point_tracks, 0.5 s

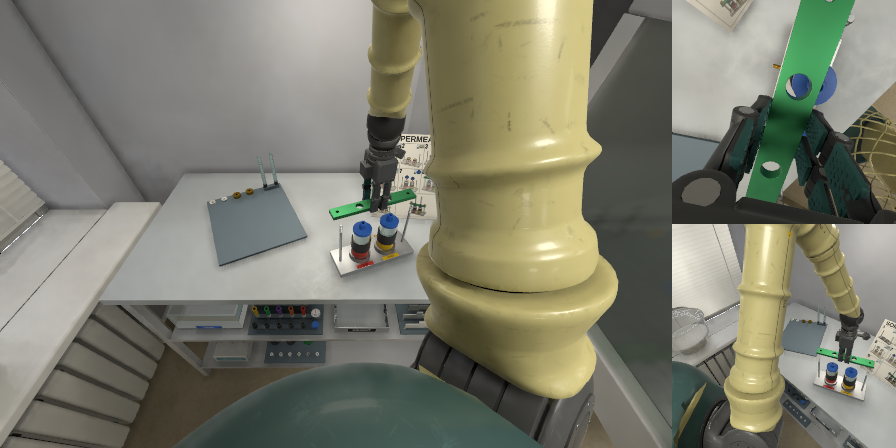R 110 -68 755, 0 70 71, 36 67 -65, 36. Head -39 45. Camera 706, 0 -70 -71
0: (379.1, 162.6, 0.669)
1: (369.6, 193.3, 0.773)
2: (378.5, 205.2, 0.737)
head: (-0.677, 0.792)

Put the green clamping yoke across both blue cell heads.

0: (380.6, 164.5, 0.665)
1: (371.7, 196.1, 0.766)
2: (379.1, 206.0, 0.736)
head: (-0.675, 0.791)
